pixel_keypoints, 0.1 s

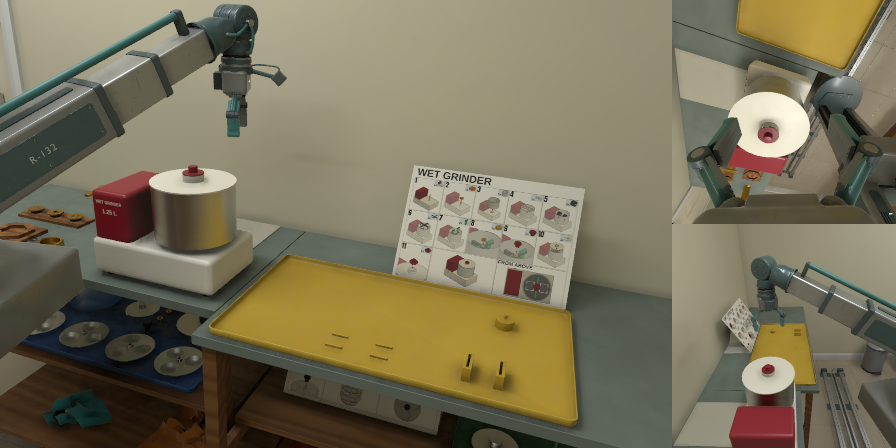R -217 -204 1226, -5 93 37, 0 37 -93, 96. Base. Camera 654, 5 -93 -37

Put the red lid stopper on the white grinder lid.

done
